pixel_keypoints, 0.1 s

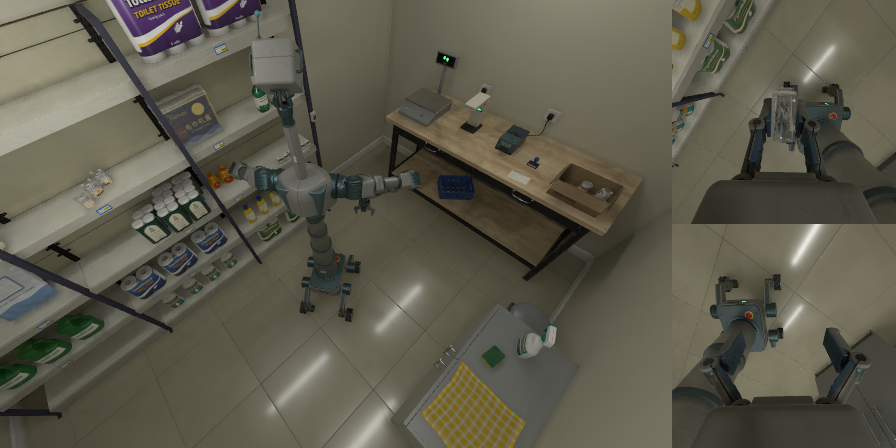R 193 -72 1865, 9 50 86, 98 12 -17, 96. L -282 -135 1951, 15 25 96, 98 12 -18, 24. Base. Camera 2365, -8 -56 -82

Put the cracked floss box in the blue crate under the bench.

R527468500519481500536484500 L455462500462471501458470499 B542459475
